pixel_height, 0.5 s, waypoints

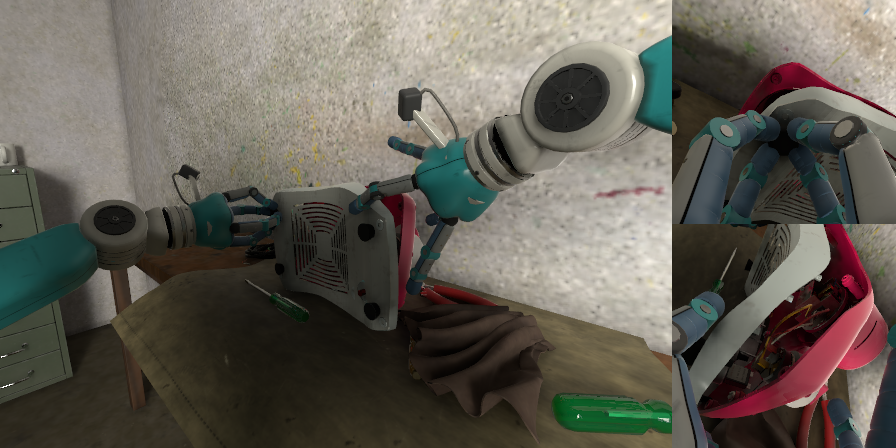R 76 72 396, -47 50 73, 88 21 43, 102, tips 0 -58 123, 95 0 110, 0 57 123, -92 0 112. L -107 97 530, 78 -1 63, 9 -99 -13, 13, tips 0 13 122, 13 0 122, 0 -14 123, -14 0 123. Head 44 12. Camera 234, 0 21 98, 100 0 0

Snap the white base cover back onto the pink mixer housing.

R404206173500500500510t500495499i501500499m500505500r496500497 L270210142497502503487t500471476i461500463m500540460r540500461 E500500
